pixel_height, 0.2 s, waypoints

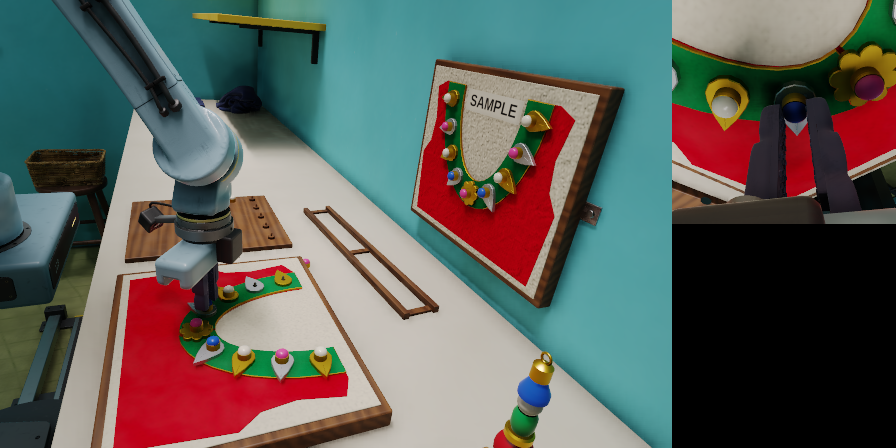R -141 331 482, 2 100 0, -23 0 -97, 13. Base. Camera 385, 3 41 91, 100 -8 0

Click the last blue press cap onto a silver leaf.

R208299044501500500487 B500499500
